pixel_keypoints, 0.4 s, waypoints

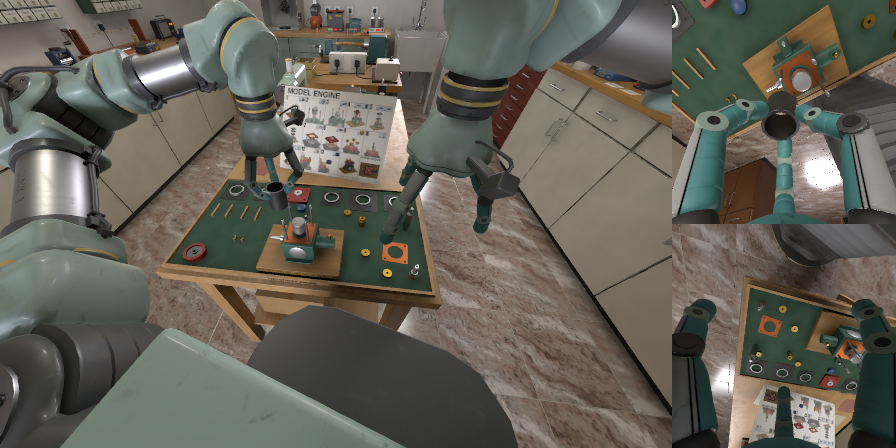R 136 -21 348, 0 68 73, -93 -27 25, 142, tips 0 -82 147, 71 41 147, -71 41 147. L -126 -81 480, 0 67 74, 99 9 -8, 36, tips 0 22 146, 24 -13 146, -26 -14 146. Base. Head 22 47. Camera 535, 0 -68 -74

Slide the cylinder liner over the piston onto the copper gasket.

R615367500 L450388540468463534450461532t500494498i491506497m509505497 B500500500
